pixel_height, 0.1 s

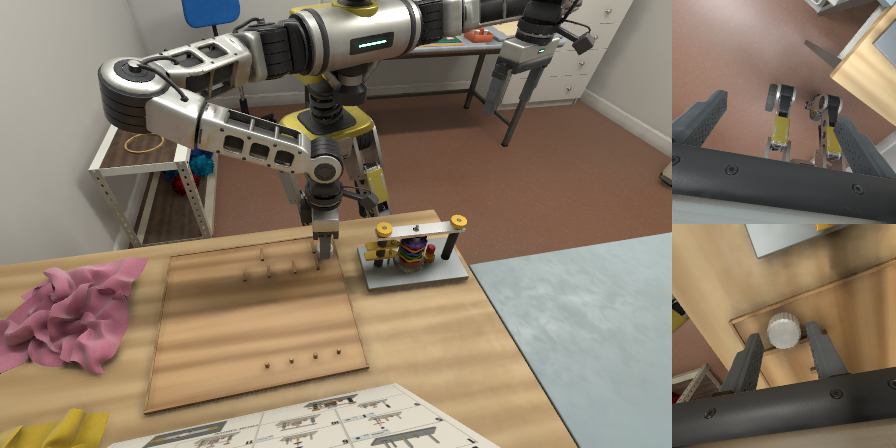R -12 533 476, 0 100 1, 7 1 -100, 45. L 371 316 692, 0 100 0, -84 0 -55, 110. Base. Camera 571, 2 71 71, 100 -2 0

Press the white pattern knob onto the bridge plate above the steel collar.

R323246027500500500500 L507100256
